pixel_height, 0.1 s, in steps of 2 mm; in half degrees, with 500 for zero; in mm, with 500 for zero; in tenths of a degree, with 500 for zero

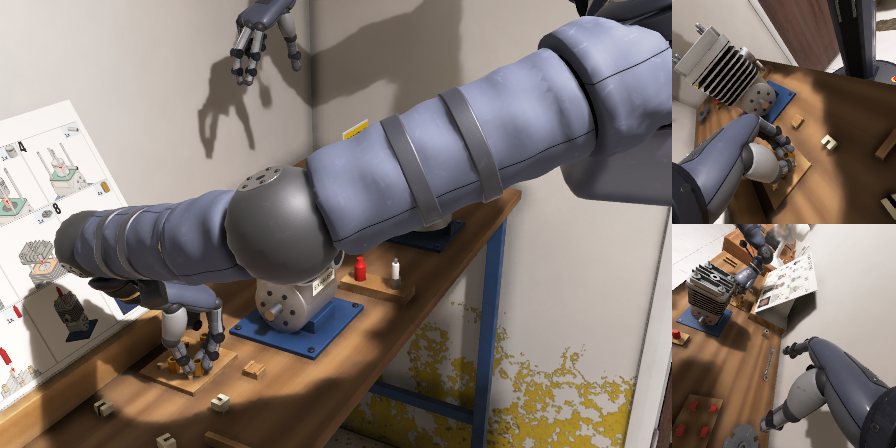R -114 288 1237, 0 100 0, -69 0 -73, 96, tips 15 -12 123, 24 104 125, 7 106 125, -10 40 66, -21 39 59. L -184 548 775, 0 100 0, -75 0 -66, 5, tips 15 -36 124, 24 -56 125, 6 -56 125, -10 -41 58, -22 -41 53. Base. Camera 1380, -1 42 91, 100 1 0

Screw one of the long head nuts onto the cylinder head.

R270070546t500500500i500502499m500500500r500500500l500500500 L195350423500498500495t501490497i499504499m500504498r500499498l500499498 B500500500
